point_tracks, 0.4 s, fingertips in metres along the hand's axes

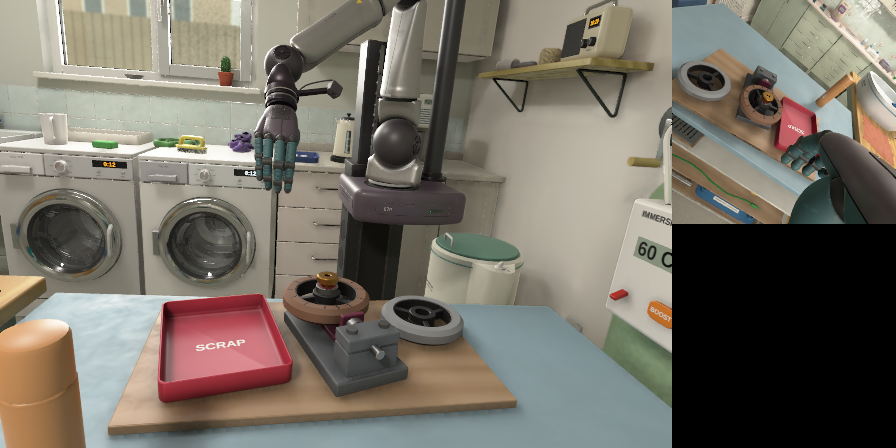R -94 -81 782, -7 96 28, 8 29 -96, 77, tips 15 1 124, 21 92 125, 4 93 125, -12 94 122, -28 95 107. Camera 330, 7 -96 -28
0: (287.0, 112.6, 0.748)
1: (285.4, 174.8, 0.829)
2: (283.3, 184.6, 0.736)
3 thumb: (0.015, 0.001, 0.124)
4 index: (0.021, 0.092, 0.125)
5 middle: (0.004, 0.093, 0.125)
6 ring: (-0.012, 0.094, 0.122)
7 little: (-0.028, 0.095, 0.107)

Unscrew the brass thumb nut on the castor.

0: (299.2, 125.9, 0.689)
1: (301.5, 194.2, 0.750)
2: (289.3, 201.1, 0.694)
3 thumb: (0.015, 0.020, 0.124)
4 index: (0.021, 0.073, 0.126)
5 middle: (0.004, 0.073, 0.125)
6 ring: (-0.012, 0.073, 0.122)
7 little: (-0.027, 0.076, 0.109)
